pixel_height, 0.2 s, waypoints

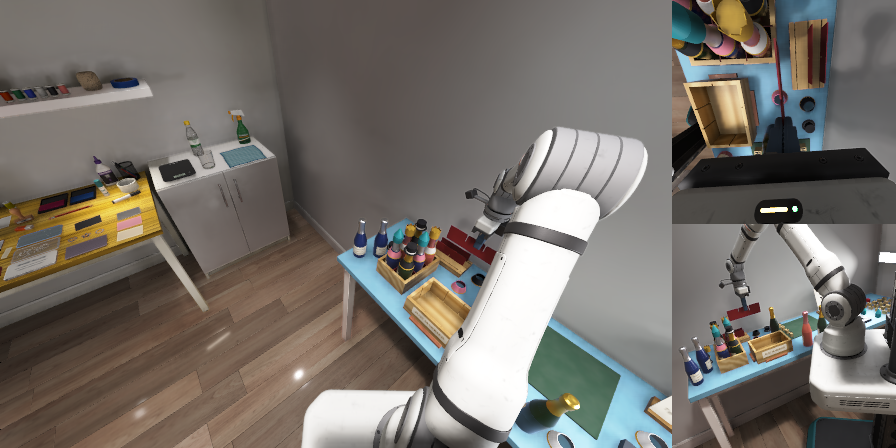R 453 563 536, 0 100 1, 79 -1 62, 0. Base. Head 1 42. Camera 775, 0 66 75, 100 0 0

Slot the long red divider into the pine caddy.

R485244254499501500500 B500500500
